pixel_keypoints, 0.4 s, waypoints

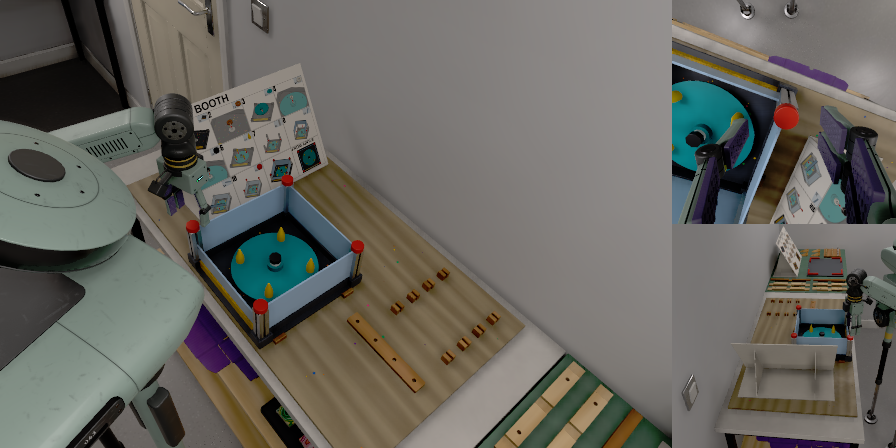R -316 -26 1097, -10 67 74, -87 -42 27, 67. Base. Camera 1023, 9 -67 -74

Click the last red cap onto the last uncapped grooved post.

R335433451365513451323480458 B500500500
